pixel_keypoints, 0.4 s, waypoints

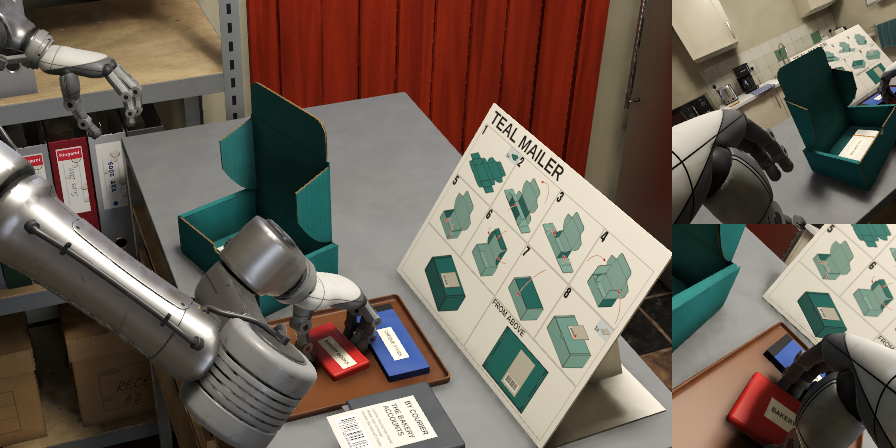R -9 168 1528, 0 83 55, 84 -30 45, 55, tips 13 16 134, 24 87 135, 7 88 135, -11 87 131. L -357 -160 1738, 33 87 35, -94 32 9, 45, tips 14 -20 134, 25 -81 135, 6 -81 135, -12 -81 131. Base. Camera 1864, 0 -83 -55

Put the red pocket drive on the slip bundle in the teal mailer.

R493548491475665494511643489t501523496i499485498m500491499r500495500 L245245500t500500500i500501500r500499500 B500500500
